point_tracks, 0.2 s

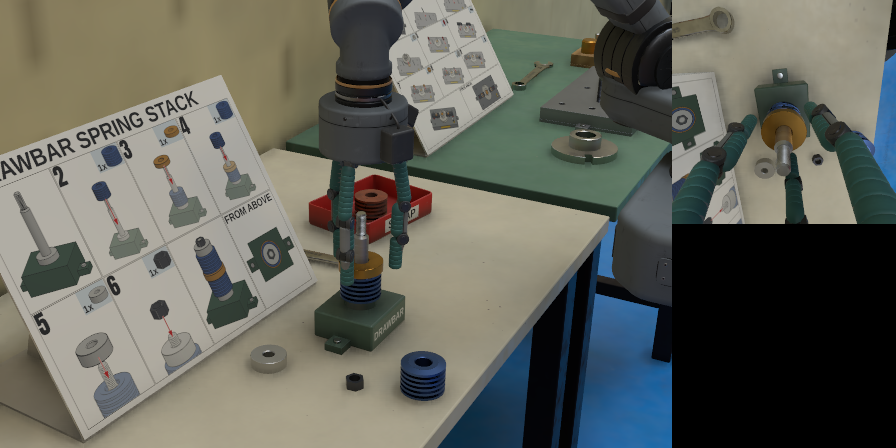R 30 42 1205, -1 91 41, 99 -4 11, 68. Camera 631, 0 -91 -41
0: (361.8, 163.6, 1.156)
1: (323.7, 259.5, 1.200)
2: (396.4, 256.1, 1.209)

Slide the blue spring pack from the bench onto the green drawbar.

0: (361.8, 156.3, 1.152)
1: (323.6, 252.7, 1.196)
2: (396.5, 249.4, 1.206)
